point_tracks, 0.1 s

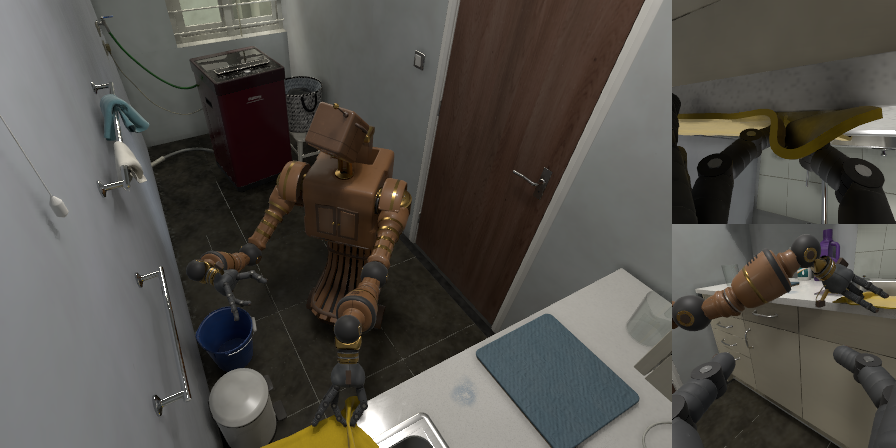R -269 222 1269, 92 26 -30, -40 62 -68, 80, tips 0 -50 145, 23 100 131, 0 48 147, -23 100 132. L 32 520 1021, 0 98 -17, 100 0 -1, 2, tips 0 12 146, 23 -84 143, 0 -8 147, -23 -88 141. Camera 1998, -1 -74 -67
0: (223.5, 279.2, 1.306)
1: (261.6, 279.5, 1.303)
2: (245.2, 301.8, 1.236)
3: (0.000, -0.050, 0.145)
4: (0.023, 0.100, 0.131)
5: (0.000, 0.048, 0.147)
6: (-0.023, 0.100, 0.132)
10: (347.1, 371.2, 1.042)
11: (351.2, 418.8, 1.021)
12: (343.1, 418.7, 1.021)
13: (0.000, 0.012, 0.146)
14: (0.023, -0.084, 0.143)
15: (0.000, -0.008, 0.147)
16: (-0.023, -0.088, 0.141)

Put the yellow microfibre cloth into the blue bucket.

0: (223.5, 279.4, 1.306)
1: (261.7, 279.7, 1.303)
2: (245.1, 302.1, 1.235)
4: (0.023, 0.104, 0.128)
6: (-0.023, 0.104, 0.128)
10: (347.4, 370.4, 1.040)
11: (351.3, 418.0, 1.019)
12: (343.7, 417.9, 1.020)
13: (0.000, -0.013, 0.133)
14: (0.023, -0.083, 0.143)
15: (0.000, 0.026, 0.126)
16: (-0.023, -0.087, 0.141)
